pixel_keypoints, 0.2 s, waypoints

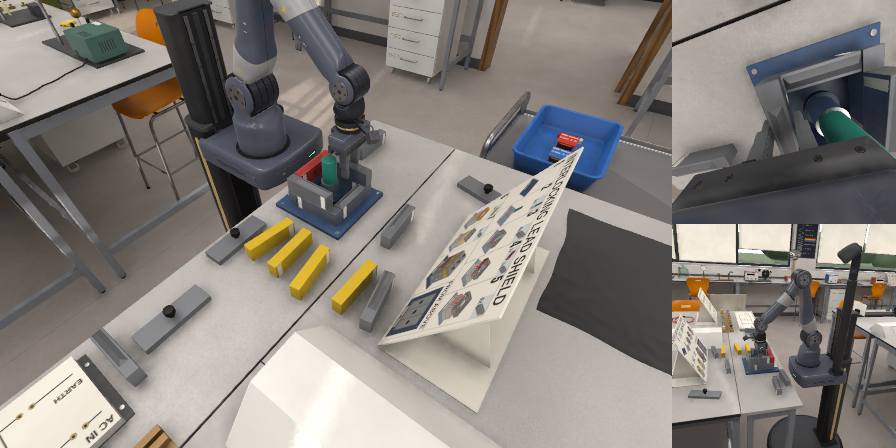R 36 -140 927, 3 70 72, -61 58 -54, 29. Base. Camera 644, -3 -70 -72

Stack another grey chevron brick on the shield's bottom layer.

R513356501519410504505427497 B500500500
